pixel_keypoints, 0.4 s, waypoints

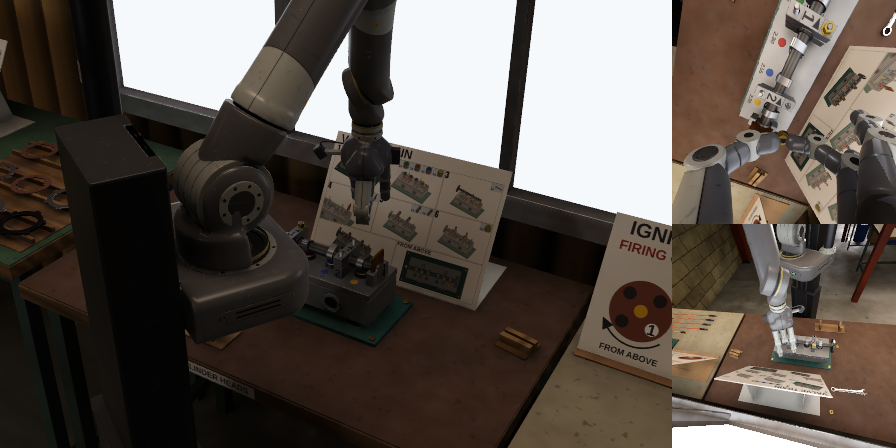R 59 -18 1720, 0 86 50, 15 -50 85, 6, tips 0 -17 158, 30 95 176, 0 12 160, -30 100 175. Base. Camera 1078, 0 -86 -51

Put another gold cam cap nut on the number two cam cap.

R517411511516494512516487509t500504498i500500500m500494497r500500500 B500500500
